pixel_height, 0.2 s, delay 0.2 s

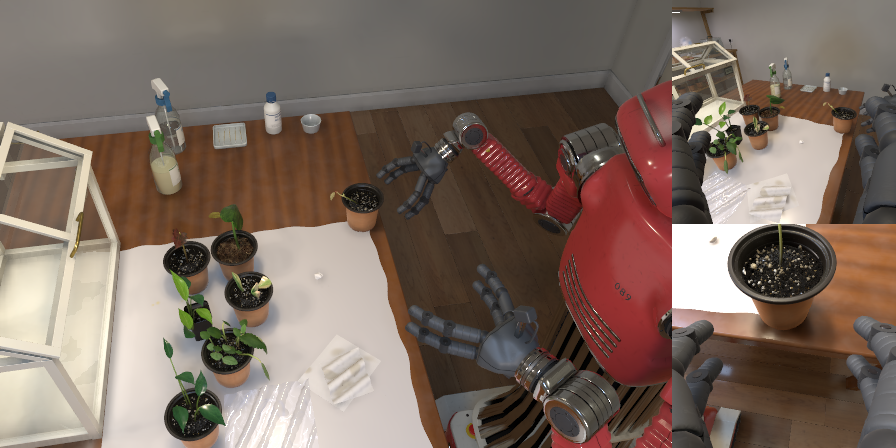R 153 1084 1112, -72 64 -25, -33 0 94, 114, tips 18 -65 147, 18 65 147, -18 65 147, -18 -65 147. L 179 775 564, -62 7 78, 78 11 61, 126, tips 18 74 147, 18 -74 147, -18 -74 147, -18 74 147. Camera 1158, 0 73 68, 100 0 0

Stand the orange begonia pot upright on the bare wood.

R370206048500500500481t500510500i500490500m500490500r500510500 L449298382
